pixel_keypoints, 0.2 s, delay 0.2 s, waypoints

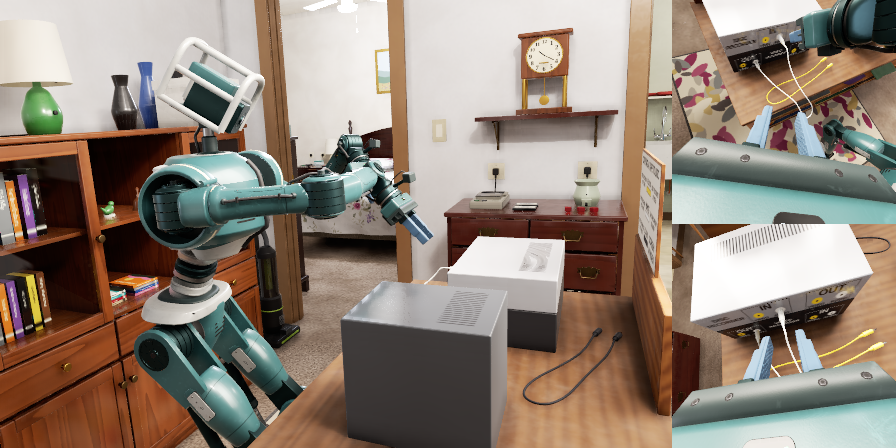R 224 32 1298, 66 74 -15, -44 22 -87, 33. L 120 -76 1498, 37 81 -46, -88 14 -46, 33. Base. Camera 494, -6 -98 -20

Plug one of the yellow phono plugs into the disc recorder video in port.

R556465501591514501585521501 L524412500533461500548457500 B487542430
